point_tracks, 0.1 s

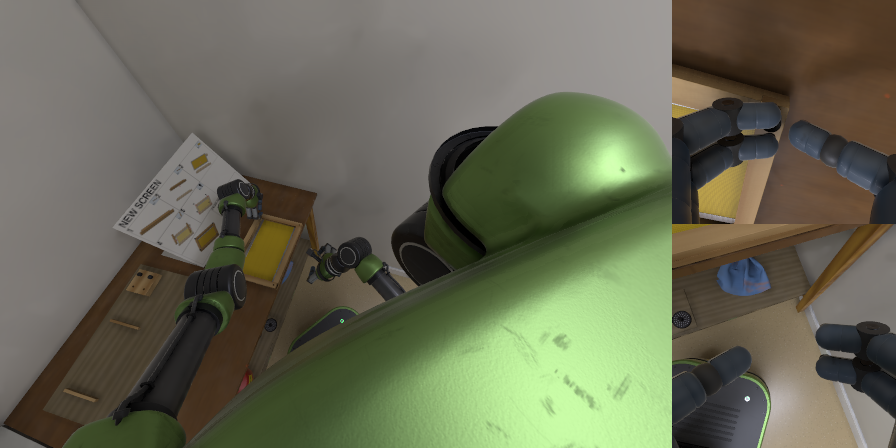R -69 134 808, -37 -1 93, 54 -82 21, 40, tips 0 -29 130, 12 28 130, -12 28 131. L -327 -50 956, -1 50 87, 11 -86 50, 5, tips 0 12 129, 12 -11 130, -12 -10 130. Base. Head -37 62. Camera 1652, 0 -47 -88
0: (327.1, 266.2, 0.697)
1: (311.1, 267.2, 0.802)
2: (320.3, 253.1, 0.815)
3: (0.000, -0.029, 0.130)
4: (0.012, 0.028, 0.130)
5: (-0.012, 0.028, 0.131)
10: (249.5, 194.1, 0.852)
11: (259.3, 208.7, 0.963)
12: (257.7, 213.7, 0.950)
13: (0.000, 0.012, 0.129)
14: (0.012, -0.011, 0.130)
15: (-0.012, -0.010, 0.130)
base: (0.000, 0.000, 0.000)
head: (-0.644, 1.081)

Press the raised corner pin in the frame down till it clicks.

0: (327.1, 266.3, 0.697)
1: (311.2, 267.2, 0.802)
2: (320.4, 253.0, 0.815)
4: (0.012, 0.027, 0.130)
10: (246.6, 193.9, 0.832)
11: (257.3, 206.5, 0.948)
12: (254.7, 214.4, 0.930)
13: (0.000, 0.019, 0.129)
14: (0.012, -0.018, 0.130)
15: (-0.012, -0.018, 0.130)
